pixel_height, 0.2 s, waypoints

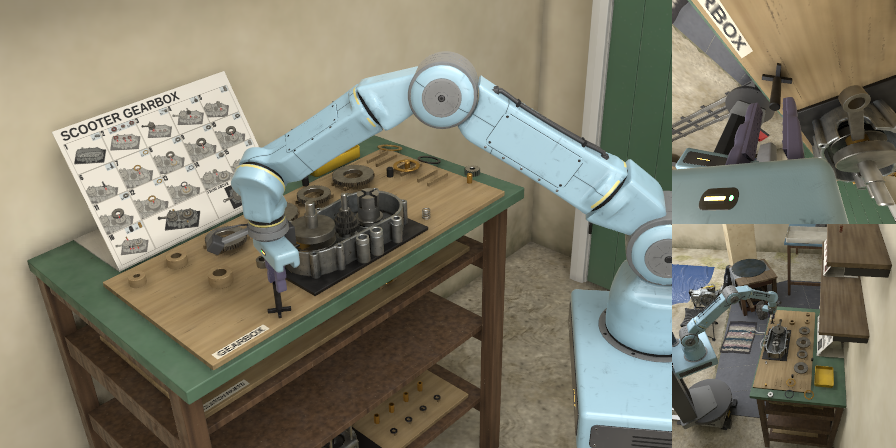R -167 766 1165, -1 100 -1, -46 0 89, 25. Camera 847, -4 50 87, 100 8 0

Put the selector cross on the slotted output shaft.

R275283067500499500500
